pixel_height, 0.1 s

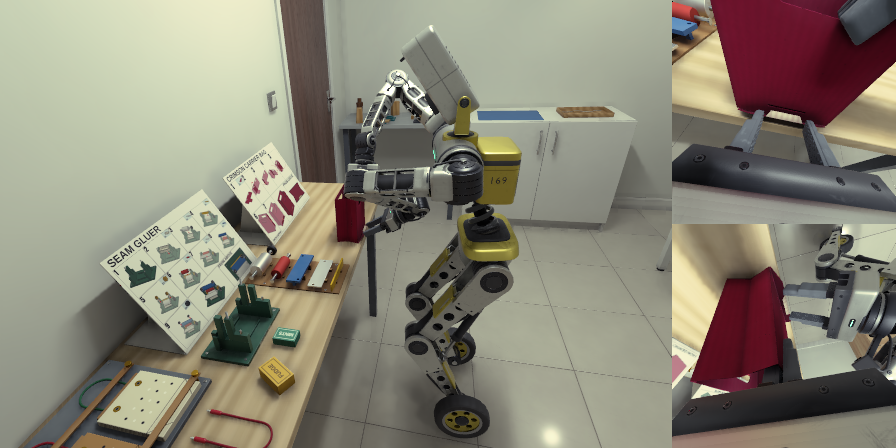R 53 570 1233, -13 86 -48, 97 1 -25, 1. L 72 682 1201, -84 50 21, 25 0 97, 56. Base. Camera 707, -3 48 88, 100 7 0

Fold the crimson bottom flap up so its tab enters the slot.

R361197137500500499499 L367228024500500500499 B500500500
